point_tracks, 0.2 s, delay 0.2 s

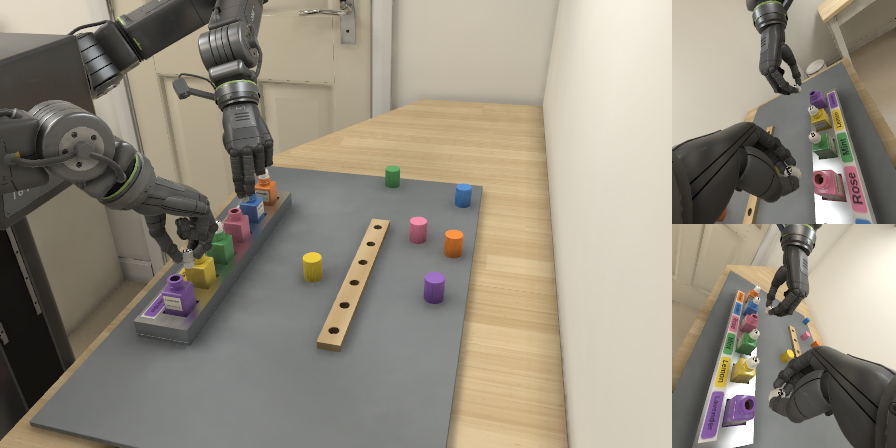R -184 33 699, 4 87 50, 75 -35 55, 9, tips 13 30 104, 20 51 105, 5 52 105, -8 34 48, -18 34 44. L -135 -55 845, 4 87 50, -28 -47 84, 9, tips 12 -27 104, 20 -48 106, 6 -48 105, -9 -35 48, -18 -35 43. Base. Camera 499, -3 -86 -51
0: (165.1, 159.6, 0.639)
1: (172.9, 255.0, 0.691)
2: (194.2, 246.0, 0.707)
3: (0.013, 0.030, 0.104)
4: (0.020, 0.051, 0.105)
5: (0.005, 0.052, 0.105)
6: (-0.008, 0.034, 0.048)
7: (-0.018, 0.034, 0.044)
10: (232.6, 106.8, 0.786)
11: (241.6, 181.9, 0.857)
12: (244.5, 190.0, 0.833)
13: (0.012, -0.027, 0.104)
14: (0.020, -0.048, 0.106)
15: (0.006, -0.048, 0.105)
16: (-0.009, -0.035, 0.048)
17: (-0.018, -0.035, 0.043)
base: (0.000, 0.000, 0.000)

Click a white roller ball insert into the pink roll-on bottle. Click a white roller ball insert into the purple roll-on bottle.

0: (151.9, 167.4, 0.647)
1: (163.0, 259.7, 0.702)
2: (177.4, 253.2, 0.714)
3: (0.013, 0.037, 0.102)
4: (0.019, 0.047, 0.104)
5: (0.006, 0.048, 0.104)
6: (-0.009, 0.035, 0.047)
7: (-0.018, 0.035, 0.043)
10: (221.2, 113.2, 0.796)
11: (230.6, 187.9, 0.865)
12: (231.9, 193.7, 0.848)
13: (0.015, -0.040, 0.100)
14: (0.018, -0.040, 0.103)
15: (0.005, -0.044, 0.103)
17: (-0.018, -0.034, 0.044)
